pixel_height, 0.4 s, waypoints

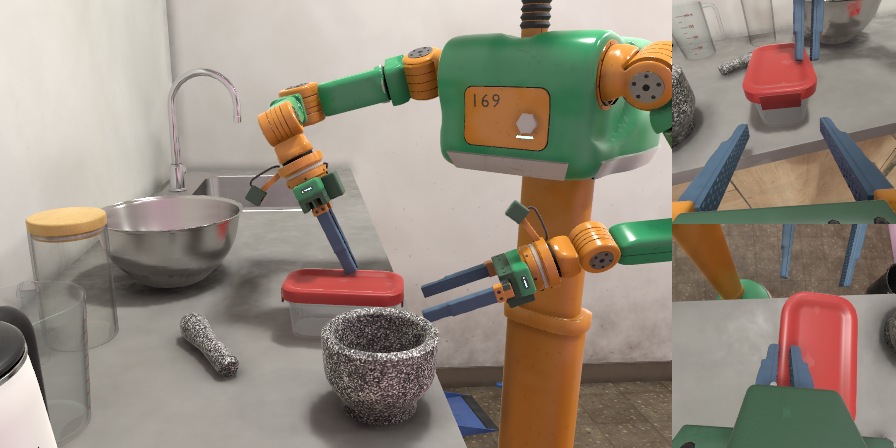R 18 291 847, 43 89 -13, -12 -9 -99, 11. L 132 328 791, -92 38 11, 12 0 99, 80. Camera 378, 0 26 97, 100 1 0

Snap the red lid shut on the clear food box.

R348267080498500499497 L430300050500500500500
